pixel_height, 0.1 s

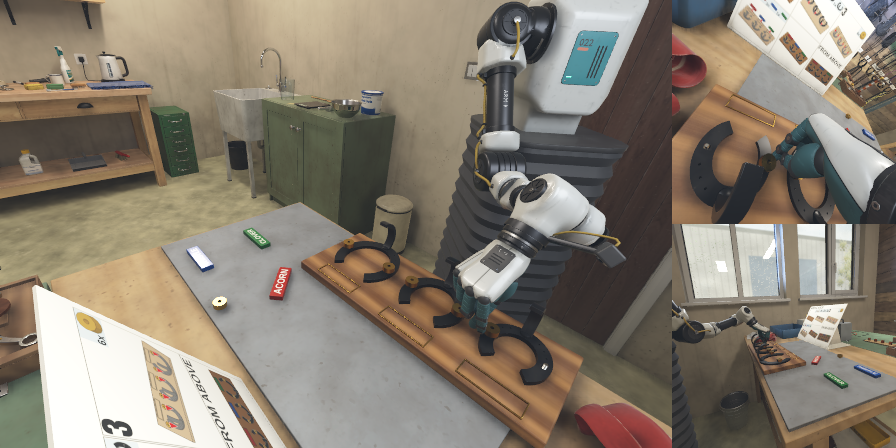R 253 394 376, 0 100 1, -87 0 -50, 0, tips 11 50 121, 24 45 124, 6 44 62, -10 42 55, -22 42 50. Base. Camera 447, 2 50 87, 100 -5 0

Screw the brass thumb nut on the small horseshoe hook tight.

R480320061500499499500t502480503i495516503m500499505r500499506l501499503 B500500500
